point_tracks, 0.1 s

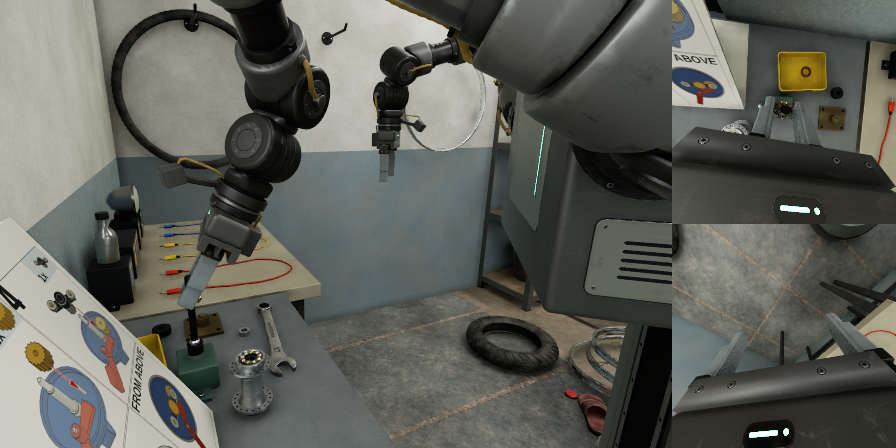R 144 -139 1044, -1 97 26, -29 25 -92, 110. L -190 89 486, -48 87 9, -29 -25 92, 26. Camera 1146, 1 -97 -26
0: (388.3, 129.4, 1.013)
1: (390.1, 170.8, 1.104)
2: (382.5, 176.6, 0.984)
10: (231.4, 210.5, 0.475)
11: (190.5, 284.0, 0.507)
12: (188.0, 298.9, 0.464)

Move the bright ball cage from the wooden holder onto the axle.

0: (388.4, 129.4, 1.013)
1: (390.2, 170.8, 1.104)
2: (382.5, 176.6, 0.984)
10: (233.1, 234.7, 0.484)
11: (192.6, 305.9, 0.514)
12: (190.5, 321.3, 0.474)
